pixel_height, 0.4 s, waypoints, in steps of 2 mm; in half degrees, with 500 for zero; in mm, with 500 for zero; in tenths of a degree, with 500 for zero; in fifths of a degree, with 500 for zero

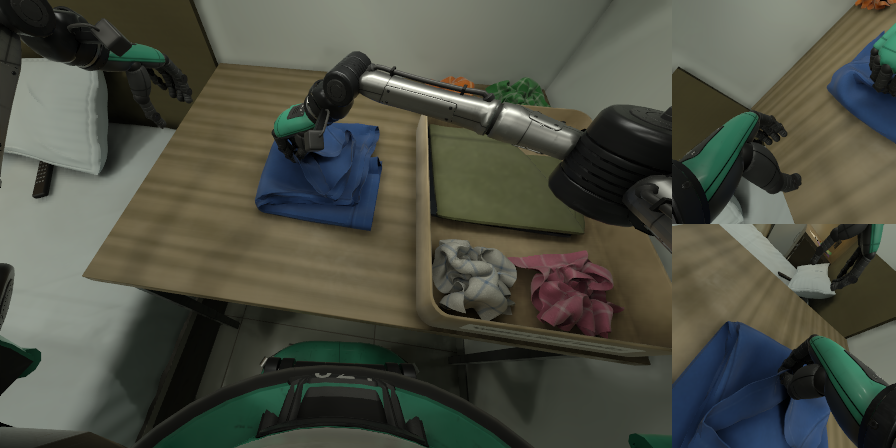R -82 419 399, 3 100 8, -95 0 31, 0, tips 13 51 119, 16 59 126, 3 55 125, -13 50 122, -28 52 109. L -314 324 439, 0 100 -1, -30 -1 -95, 62, tips 15 -8 125, 21 -85 125, 4 -86 126, -12 -86 122, -27 -88 110. Base. Head 2 52. Camera 1253, -1 87 49, 100 1 0

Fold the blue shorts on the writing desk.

R304152423500499502500t506522487i503478491m502491495r500500500l500500500 L171107465500500500501t500500500i500500500m500500500r500500500l500500500 B500500500
